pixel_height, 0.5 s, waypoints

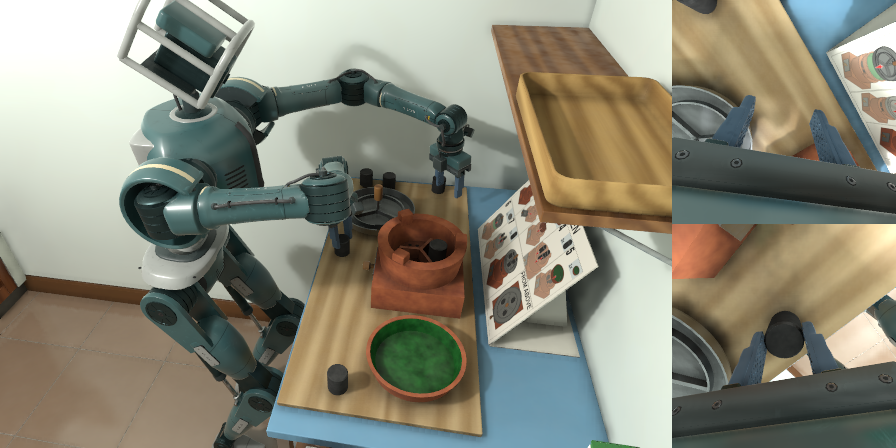R 3 815 987, 9 99 -8, -64 0 -77, 41. L 299 732 1106, 11 99 6, 53 0 -85, 62. Base. Camera 876, -1 61 79, 100 2 0

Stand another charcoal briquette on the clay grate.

R342229093500500500490 L448186143 B500500500
